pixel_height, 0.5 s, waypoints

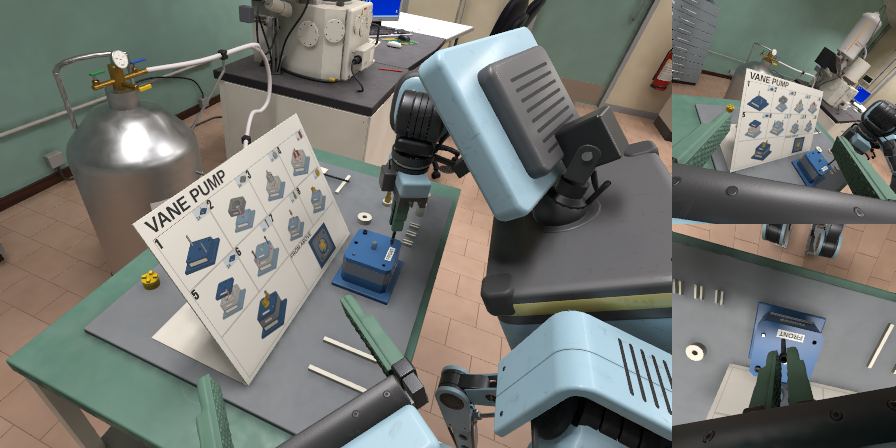R 152 428 560, 0 100 0, 8 0 -100, 8. L -16 258 164, -40 16 90, 85 -32 43, 110. Base. Camera 588, 5 62 78, 100 -9 0

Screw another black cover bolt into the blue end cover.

R386240151499467500492 L285352331500500500500 B500500500
